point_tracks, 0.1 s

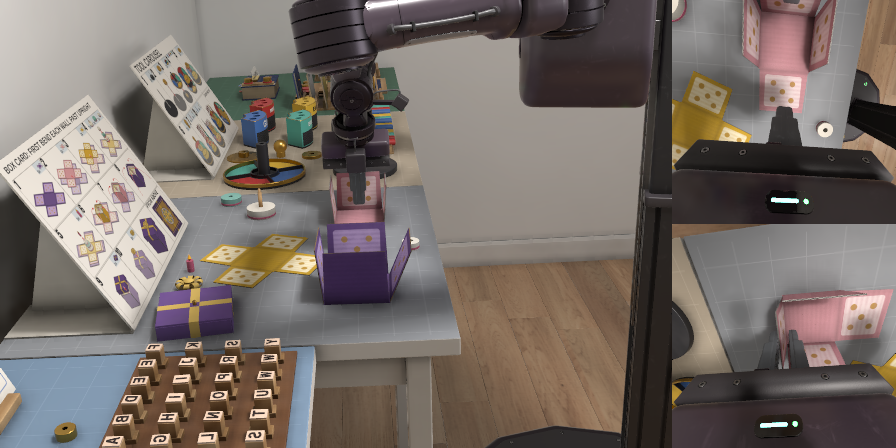R 43 -92 1568, 6 91 40, -3 41 -91, 12. L 40 -49 1418, 7 79 61, 100 -5 -5, 0. Base. Camera 568, -6 -93 -37
0: (354.1, 114.8, 1.519)
1: (357.5, 172.2, 1.583)
2: (357.5, 178.2, 1.553)
10: (353.9, 135.7, 1.345)
11: (363.6, 194.6, 1.417)
12: (352.1, 195.1, 1.419)
base: (0.000, 0.000, 0.000)

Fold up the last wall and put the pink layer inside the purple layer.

0: (354.0, 112.9, 1.518)
1: (357.5, 170.4, 1.582)
2: (357.5, 176.3, 1.552)
10: (353.8, 135.8, 1.345)
11: (363.6, 194.6, 1.417)
12: (352.1, 195.2, 1.418)
